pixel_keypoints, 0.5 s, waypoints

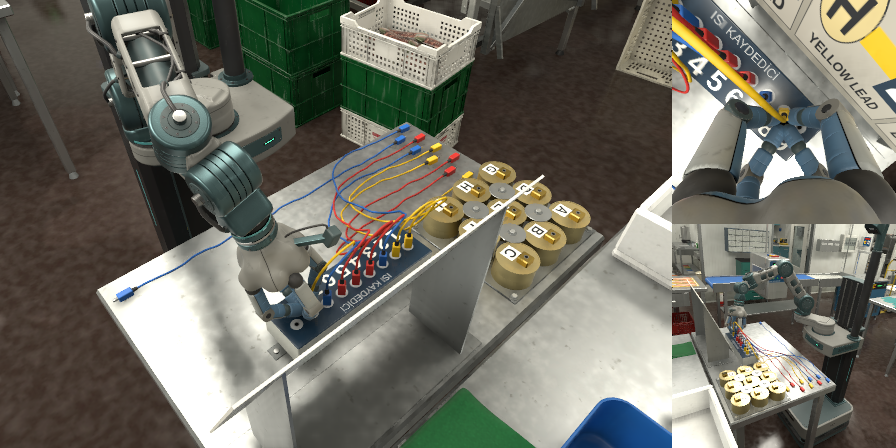R -54 126 792, 31 69 65, -72 62 -31, 6, tips 0 -17 155, 18 0 155, 0 8 151, -9 0 151. Base. Camera 717, -1 -71 -71

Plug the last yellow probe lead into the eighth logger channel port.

R435546501472611504456631502t500498500i502500500m500502500r498500500
